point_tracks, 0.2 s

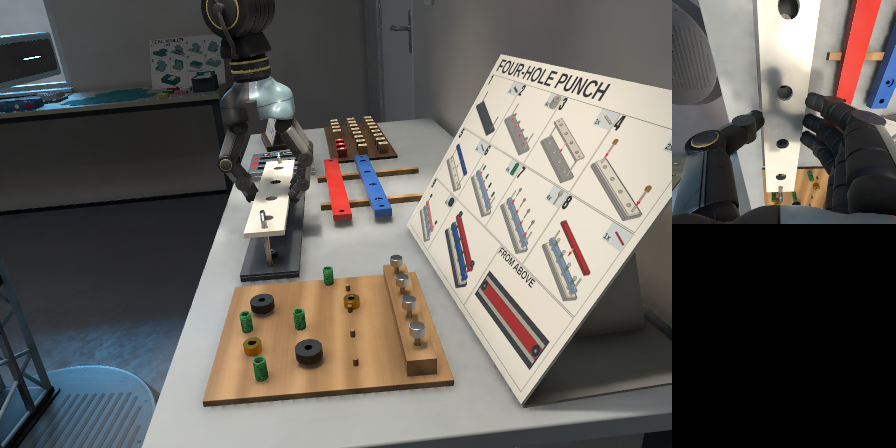R -105 -64 852, 13 91 40, 99 -13 -3, 50, tips 0 -38 175, 30 35 178, 0 35 178, -30 36 178. Base. Camera 360, -8 -91 -40
0: (258.5, 113.4, 0.804)
1: (251.4, 187.5, 0.853)
2: (292.9, 182.1, 0.851)
3: (0.000, -0.038, 0.175)
4: (0.030, 0.035, 0.178)
5: (0.000, 0.035, 0.178)
6: (-0.030, 0.036, 0.178)
base: (0.000, 0.000, 0.000)

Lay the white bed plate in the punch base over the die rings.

0: (259.9, 126.3, 0.812)
1: (257.3, 198.5, 0.861)
2: (289.7, 194.2, 0.859)
3: (0.000, -0.012, 0.168)
4: (0.030, 0.020, 0.175)
5: (0.000, 0.022, 0.175)
6: (-0.030, 0.022, 0.175)
